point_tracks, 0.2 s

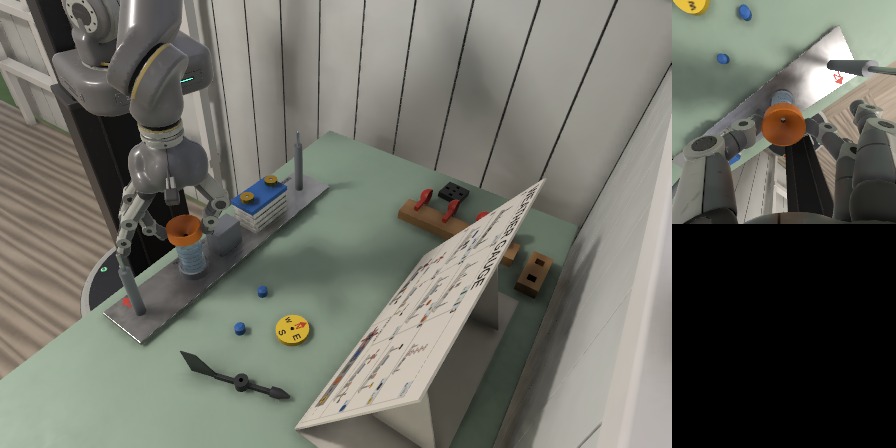R -260 4 785, -6 73 68, -97 13 -23, 50, tips 0 -39 176, 30 95 177, 0 35 178, -30 94 176. Base. Camera 665, 4 -74 -68
0: (169.5, 167.9, 0.703)
1: (203.5, 222.7, 0.793)
2: (160.5, 228.0, 0.777)
3: (0.000, -0.039, 0.176)
4: (0.030, 0.095, 0.177)
5: (0.000, 0.035, 0.178)
6: (-0.030, 0.094, 0.176)
base: (0.000, 0.000, 0.000)

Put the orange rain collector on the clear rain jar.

0: (170.0, 171.2, 0.708)
1: (199.1, 226.1, 0.795)
2: (165.7, 230.1, 0.783)
3: (0.000, -0.021, 0.171)
5: (0.000, 0.008, 0.170)
